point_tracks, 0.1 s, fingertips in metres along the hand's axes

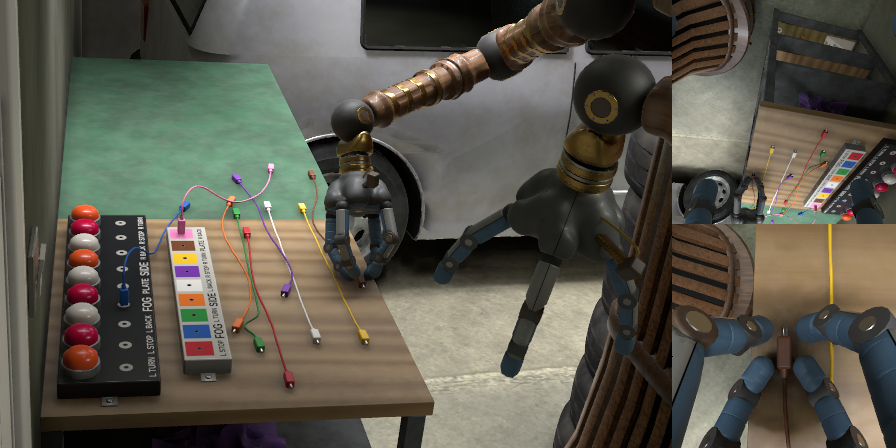R 48 83 1884, 6 98 -18, -85 14 50, 31, tips 0 -25 179, 26 0 179, 0 25 179, -26 0 179. L 230 95 1200, -18 80 57, -36 49 -79, 195, tips 0 110 179, 110 0 179, 0 -110 179, -110 0 179. Base. Camera 885, 10 -90 -42
0: (356.8, 204.3, 1.906)
1: (373.1, 266.8, 1.872)
2: (349.0, 270.2, 1.897)
3 thumb: (0.000, -0.025, 0.179)
4 index: (0.026, 0.000, 0.179)
5 middle: (0.000, 0.025, 0.179)
6 ring: (-0.026, 0.000, 0.179)
10: (564.2, 222.7, 1.131)
11: (511.7, 360.0, 1.114)
12: (550.3, 257.2, 1.285)
13 thumb: (0.000, 0.110, 0.179)
14 index: (0.110, 0.000, 0.179)
15 middle: (0.000, -0.110, 0.179)
16 ring: (-0.110, 0.000, 0.179)
base: (0.000, 0.000, 0.000)

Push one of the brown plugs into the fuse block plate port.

0: (357.2, 207.9, 1.907)
1: (370.9, 270.8, 1.875)
2: (351.4, 273.4, 1.896)
3 thumb: (0.000, -0.020, 0.179)
4 index: (0.021, 0.000, 0.179)
5 middle: (0.000, 0.019, 0.179)
6 ring: (-0.021, 0.000, 0.179)
10: (565.1, 222.1, 1.131)
11: (512.6, 359.3, 1.115)
12: (551.1, 256.7, 1.286)
